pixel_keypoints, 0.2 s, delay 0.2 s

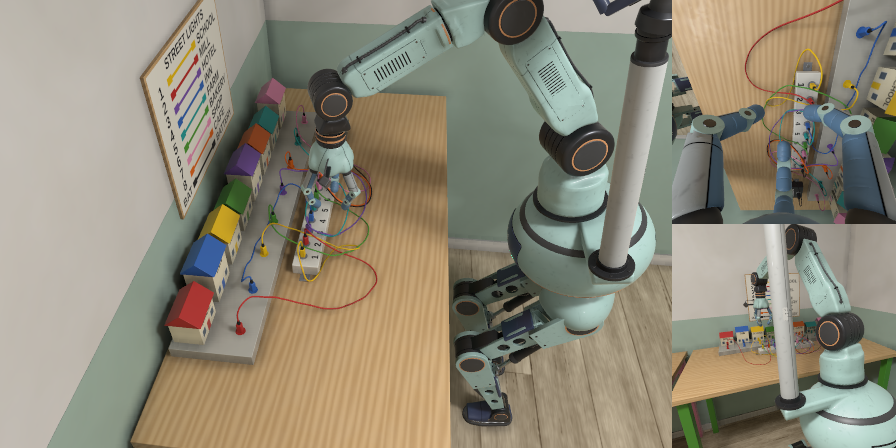R -8 -57 1221, 1 72 69, -80 -41 45, 52, tips 0 -34 147, 29 17 147, -30 17 147. Base. Camera 1790, -2 -72 -69

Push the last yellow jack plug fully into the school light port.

done
